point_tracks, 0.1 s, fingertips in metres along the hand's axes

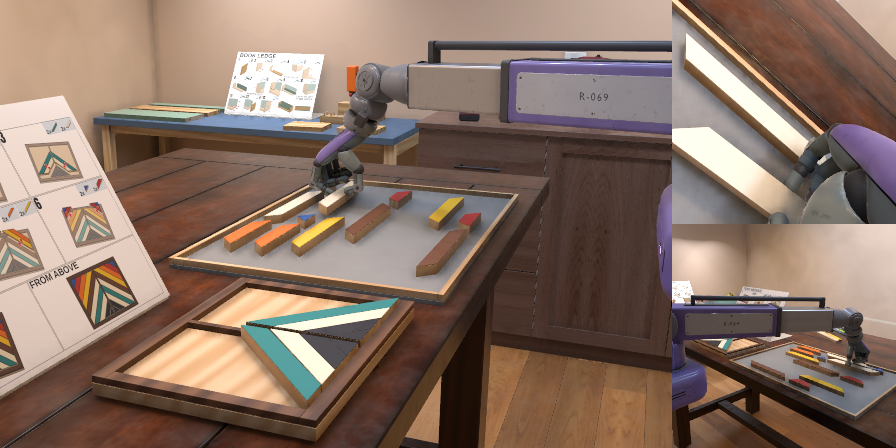R 8 -50 1559, 19 96 20, -92 10 38, 5, tips 18 29 104, 19 63 104, 7 34 83, -8 31 75, -17 31 67. Base. Camera 392, 1 -96 -27
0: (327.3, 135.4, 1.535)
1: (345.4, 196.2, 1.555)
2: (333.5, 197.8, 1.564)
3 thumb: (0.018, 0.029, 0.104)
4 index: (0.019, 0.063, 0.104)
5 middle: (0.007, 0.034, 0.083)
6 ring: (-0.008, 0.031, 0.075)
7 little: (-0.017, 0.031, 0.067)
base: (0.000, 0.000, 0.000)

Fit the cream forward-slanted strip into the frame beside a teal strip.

0: (327.0, 127.5, 1.527)
1: (344.0, 188.9, 1.547)
2: (334.3, 190.2, 1.555)
3 thumb: (0.018, 0.037, 0.100)
4 index: (0.019, 0.054, 0.100)
5 middle: (0.007, 0.032, 0.079)
6 ring: (-0.008, 0.030, 0.071)
7 little: (-0.016, 0.030, 0.063)
